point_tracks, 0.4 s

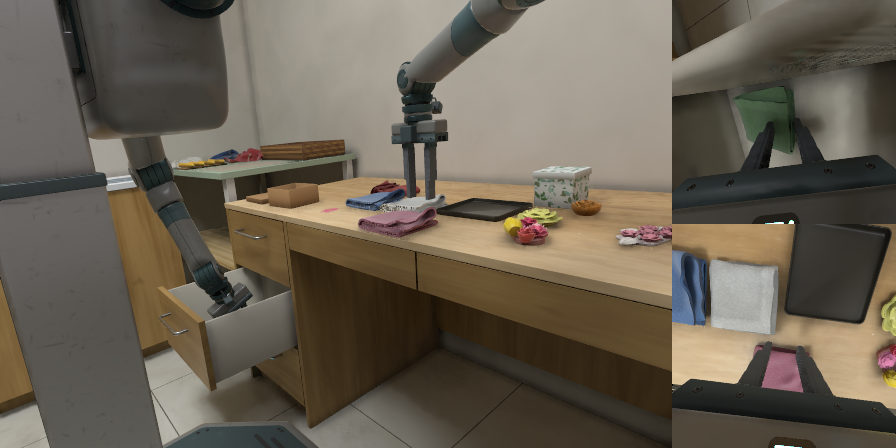R 201 -73 951, 9 97 23, 62 13 -77, 45. L -266 353 1293, 41 79 46, -66 61 -44, 36. Base. Camera 962, -9 -97 -23
0: (417.9, 140.8, 0.923)
1: (409.3, 191.3, 0.976)
2: (430.9, 193.2, 0.925)
10: (232.8, 306.7, 1.237)
11: (245.8, 338.7, 1.281)
12: (258.9, 326.1, 1.305)
base: (0.000, 0.000, 0.000)

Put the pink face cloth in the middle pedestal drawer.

0: (417.9, 140.8, 0.923)
1: (409.2, 191.3, 0.976)
2: (430.9, 193.2, 0.925)
10: (225.5, 293.1, 1.217)
11: (236.8, 327.5, 1.256)
12: (251.5, 314.9, 1.284)
base: (0.000, 0.000, 0.001)
